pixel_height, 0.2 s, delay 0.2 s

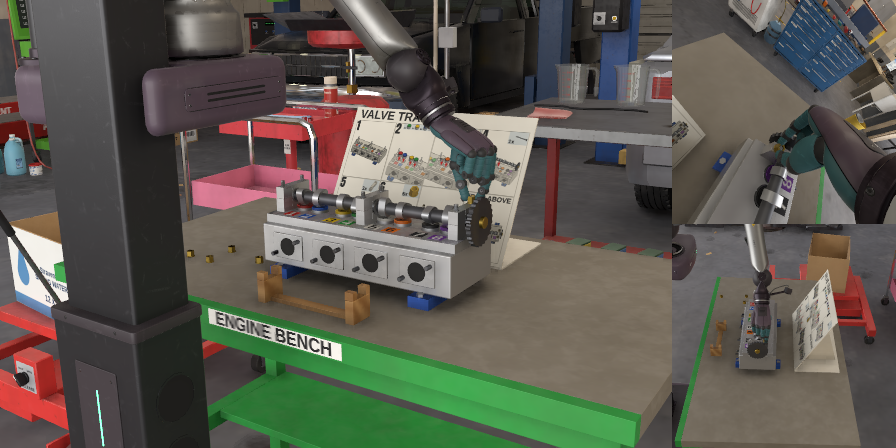R 222 326 1325, 0 100 0, 83 0 -56, 1, tips 12 35 124, 17 57 125, 7 45 63, -10 43 56, -22 41 51. Base. Camera 499, -1 27 96, 100 3 0

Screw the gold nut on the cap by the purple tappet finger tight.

R471193174500533501499t510532485i506469484m500500500r500499500l500500500 B500500500
